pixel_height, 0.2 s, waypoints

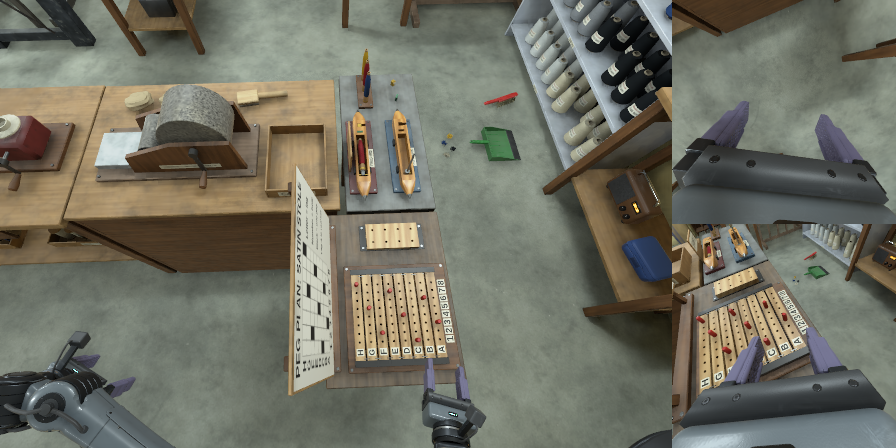R 250 776 -52, 21 55 81, 97 0 -25, 60. L -516 764 -56, 3 99 11, 89 3 -45, 94. Base. Head -12 68. Camera 888, 0 93 37, 100 0 0

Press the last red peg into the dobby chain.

done
